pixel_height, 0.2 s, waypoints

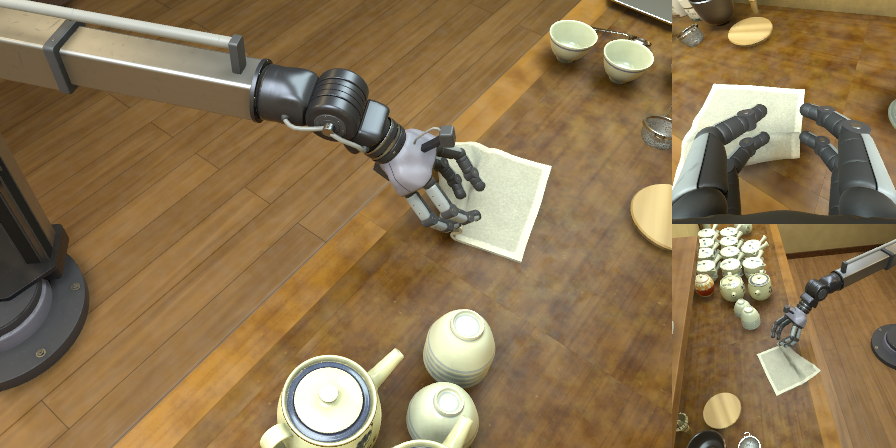R 194 722 599, 76 64 -12, -23 9 -97, 36, tips 18 -26 147, 18 26 147, -18 26 146, -18 -26 146. Camera 791, 1 79 61, 100 -1 0

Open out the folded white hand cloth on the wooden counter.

R462217047505497513501t500500500i500501500m500500500r500499500
